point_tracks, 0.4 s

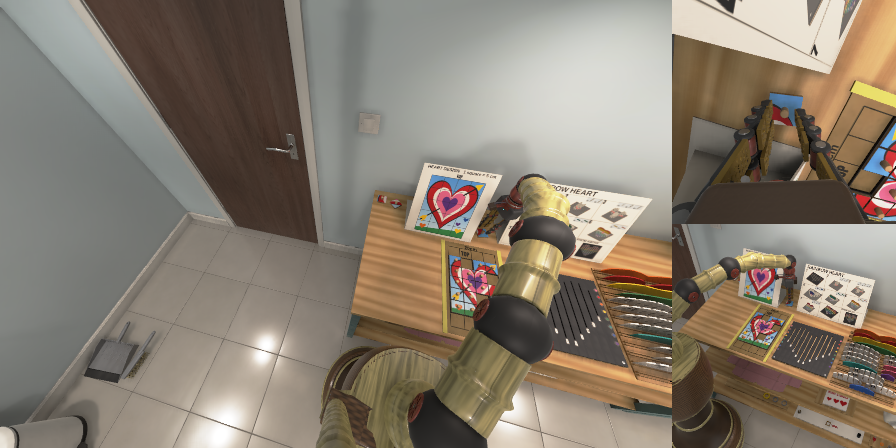R 695 17 1027, 0 56 83, 13 82 -55, 27. Base. Camera 905, 0 -56 -83
0: (503.1, 210.9, 0.927)
1: (484.2, 222.5, 1.040)
2: (489.3, 231.0, 1.014)
base: (0.000, 0.000, 0.000)

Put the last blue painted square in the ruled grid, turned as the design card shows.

0: (499.9, 213.9, 0.944)
1: (482.9, 227.4, 1.049)
2: (485.1, 231.0, 1.037)
